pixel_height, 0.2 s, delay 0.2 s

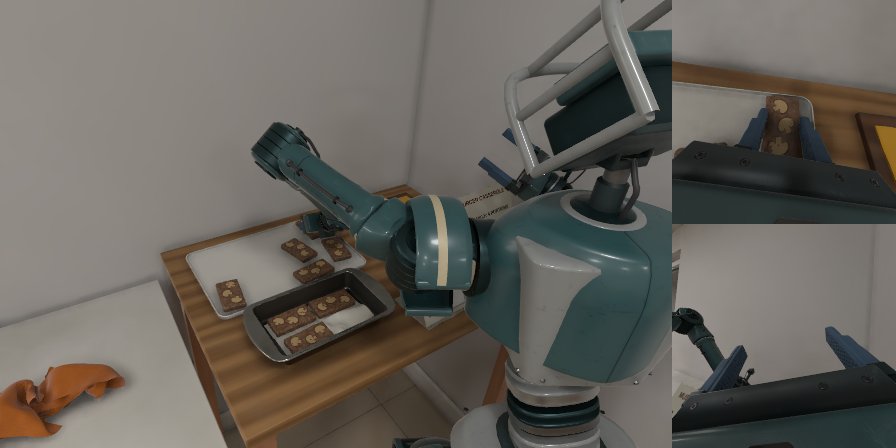R 358 356 889, -77 -45 45, 61 -28 75, 110. L -55 652 1039, -38 58 72, 89 4 45, 44. Base. Camera 678, 1 53 85, 100 -2 0

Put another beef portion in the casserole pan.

R497148321 L311209080499507500496 B500500500
